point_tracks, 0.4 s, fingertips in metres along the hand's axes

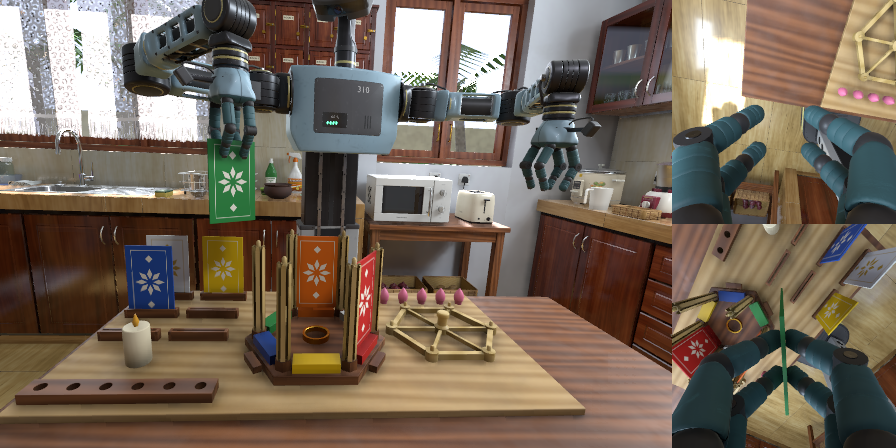R -186 -133 603, -4 98 19, -63 -17 76, 0, tips 19 -7 130, 19 6 131, -19 8 131, -19 -6 131. L 467 -89 743, -4 98 20, -97 1 -24, 32, tips 19 24 131, 19 -24 131, -19 -24 131, -19 24 131. Base. Camera 347, 4 -98 -20
0: (229.9, 78.2, 0.581)
1: (233.7, 149.2, 0.596)
2: (229.2, 149.2, 0.611)
3 thumb: (0.019, -0.007, 0.130)
4 index: (0.019, 0.006, 0.131)
5 middle: (-0.019, 0.008, 0.131)
6 ring: (-0.019, -0.006, 0.131)
10: (555.5, 126.5, 0.719)
11: (536.5, 182.5, 0.737)
12: (555.9, 182.9, 0.749)
13 thumb: (0.019, 0.024, 0.131)
14 index: (0.019, -0.024, 0.131)
15 middle: (-0.019, -0.024, 0.131)
16 ring: (-0.019, 0.024, 0.131)
base: (0.000, 0.000, 0.000)

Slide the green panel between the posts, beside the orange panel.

0: (267.6, 76.3, 0.554)
1: (272.0, 150.7, 0.573)
2: (263.2, 150.4, 0.583)
3 thumb: (0.019, 0.003, 0.125)
4 index: (0.019, -0.012, 0.121)
5 middle: (-0.019, -0.012, 0.120)
6 ring: (-0.019, 0.014, 0.120)
10: (555.6, 126.4, 0.719)
11: (536.5, 182.4, 0.737)
12: (556.0, 182.9, 0.749)
14 index: (0.019, -0.025, 0.131)
15 middle: (-0.019, -0.025, 0.131)
